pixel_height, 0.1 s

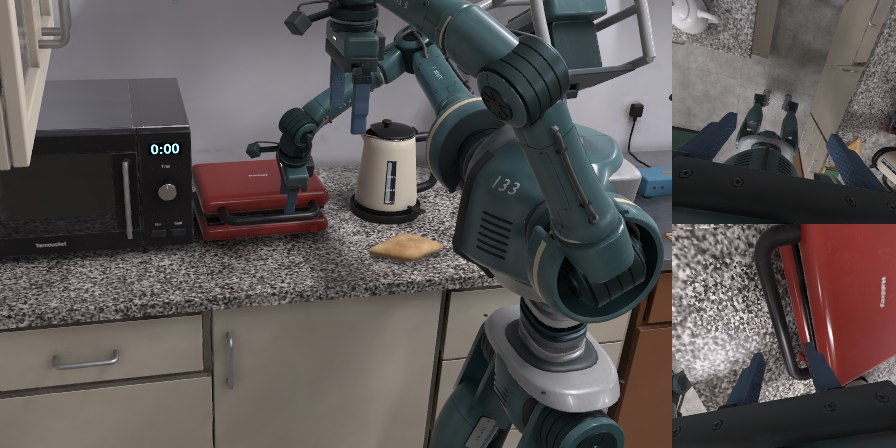R -69 772 1685, -10 93 35, -24 -37 90, 48. L 36 389 1159, 0 100 0, -24 0 97, 110. Camera 915, 2 44 90, 100 -5 0

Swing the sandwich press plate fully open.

R286202131500500500500 L346110526
